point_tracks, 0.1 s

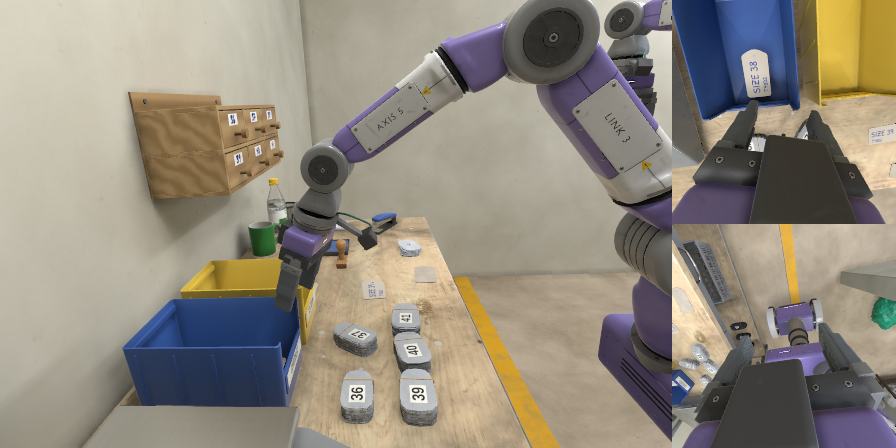R 603 -192 837, 7 95 29, 99 -4 -11, 94. L -67 111 646, -25 88 40, 36 -29 89, 71. Camera 1320, -7 -95 -29
0: (622.4, 74.9, 0.802)
1: (586.3, 136.0, 0.843)
2: (642.8, 132.4, 0.831)
10: (311.3, 226.5, 0.599)
11: (306.4, 278.2, 0.687)
12: (281.6, 302.8, 0.606)

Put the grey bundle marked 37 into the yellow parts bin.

0: (622.3, 74.9, 0.802)
1: (586.2, 135.9, 0.843)
2: (642.7, 132.4, 0.831)
10: (339.9, 233.6, 0.625)
11: (337.5, 281.4, 0.716)
12: (309.0, 303.7, 0.642)
